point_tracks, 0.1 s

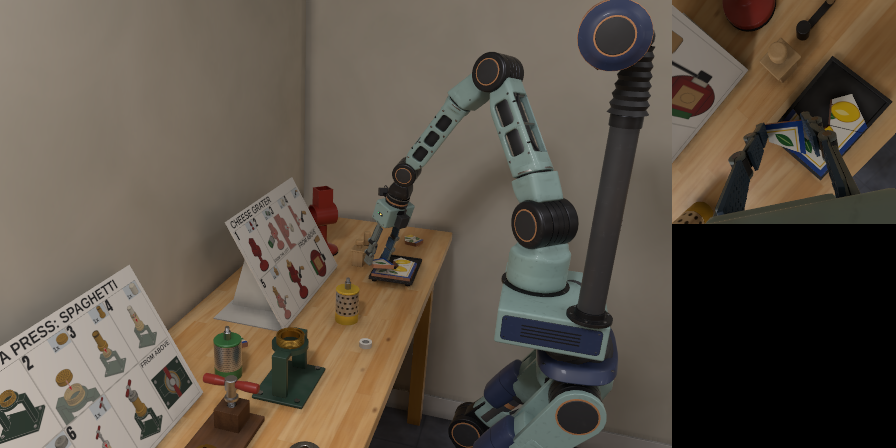R 122 90 1829, -23 82 53, 79 -16 60, 55. Base. Camera 782, 3 -94 -34
0: (389.1, 220.0, 1.766)
1: (367.6, 256.6, 1.807)
2: (387.1, 251.7, 1.852)
base: (0.000, 0.000, 0.000)

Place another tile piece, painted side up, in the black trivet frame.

0: (397.7, 216.0, 1.791)
1: (377.4, 250.1, 1.844)
2: (397.2, 248.8, 1.870)
